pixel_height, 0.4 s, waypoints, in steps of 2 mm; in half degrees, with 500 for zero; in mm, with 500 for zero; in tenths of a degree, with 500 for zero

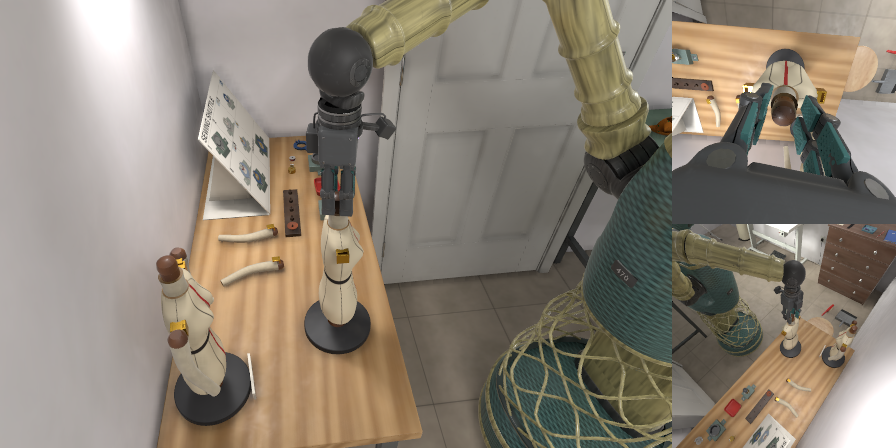R 5 462 579, 0 100 2, -10 1 -100, 38. Base. Camera 1614, 0 67 74, 100 0 0

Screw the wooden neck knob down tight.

R338196576500401499500 B500500500
